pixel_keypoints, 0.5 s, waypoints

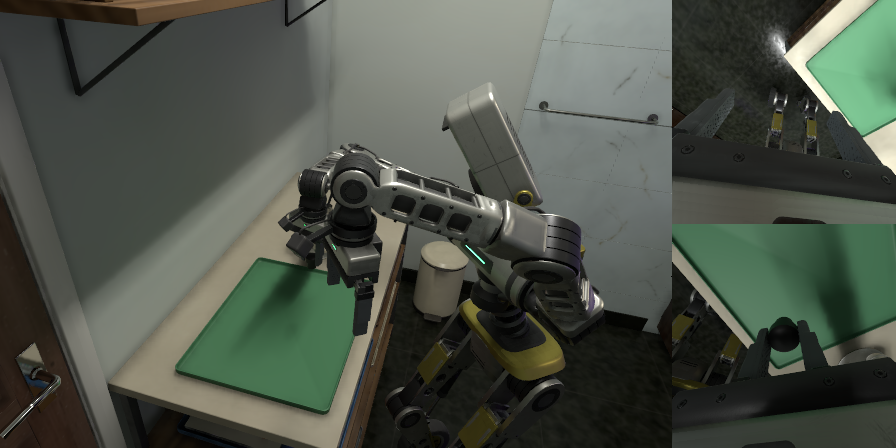R -61 86 1140, -5 86 51, -84 -31 44, 32. L 16 120 704, -5 85 52, -33 -50 80, 110. Base. Camera 869, 5 -85 -52

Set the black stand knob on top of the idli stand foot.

R478414615484472620470472598 L514517500 B500500500
